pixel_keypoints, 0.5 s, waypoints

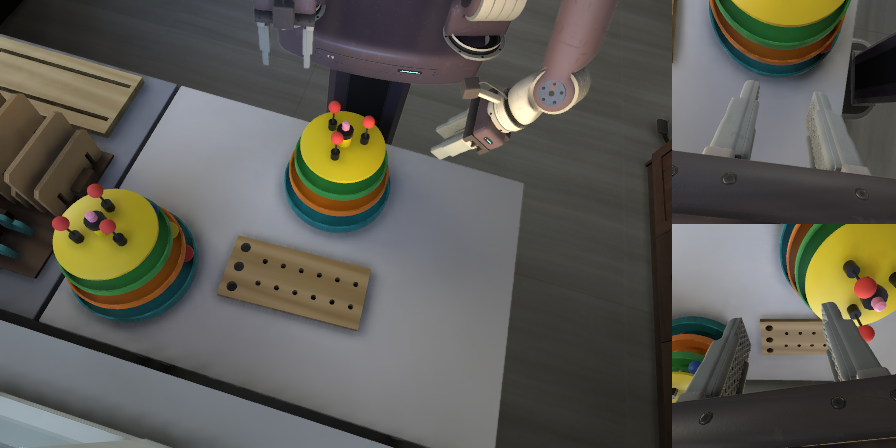R -87 -296 755, -8 56 83, 100 6 5, 60. L 201 -156 804, -57 20 79, 30 -85 43, 40. Base. Camera 887, 8 -43 -90

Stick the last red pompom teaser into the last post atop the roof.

done
